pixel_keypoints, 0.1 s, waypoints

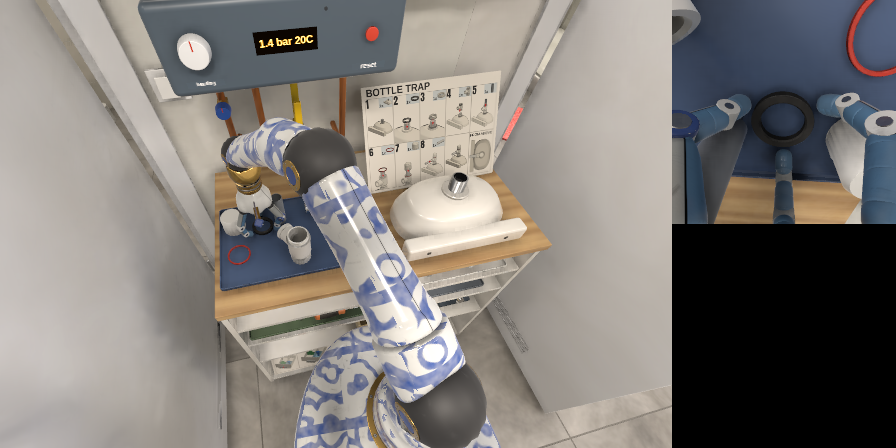R -207 -1 872, 0 60 80, -98 -17 13, 67, tips 0 -42 147, 36 21 146, -36 21 147. Base. Camera 713, 0 -61 -80

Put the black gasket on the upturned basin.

R416455502439502502413495501t500504500i497498500m503498500 B500500500
